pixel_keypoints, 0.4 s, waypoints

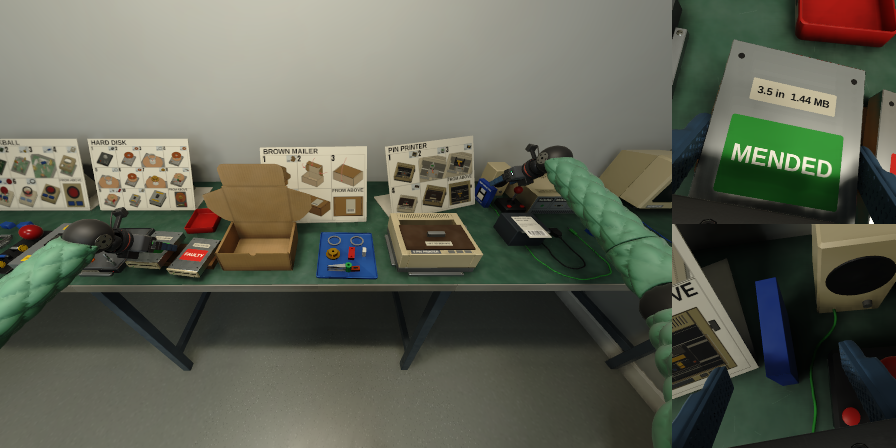R 689 -172 961, -9 18 98, 99 -10 11, 80. L -595 77 774, 5 22 97, 100 5 -6, 101. Base. Head 0 40. Camera 626, 0 -76 -65

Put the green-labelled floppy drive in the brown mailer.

R691419501654438501675435501 L300480437350512411329495457 B500500500
